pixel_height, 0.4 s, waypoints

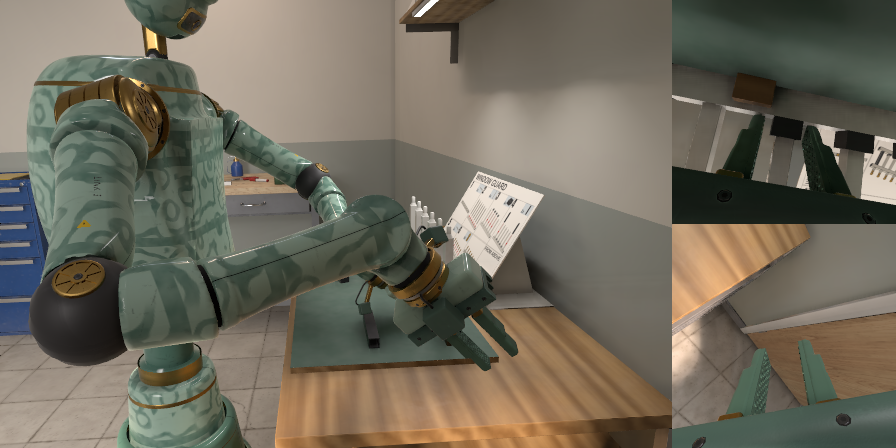R 182 287 511, 68 73 4, 71 -64 -28, 28. L 200 403 929, 84 54 6, -6 -1 100, 37. Base. Camera 455, -1 23 97, 100 3 0

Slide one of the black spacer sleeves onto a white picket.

R493350168 L417294073476489504500 B500500500
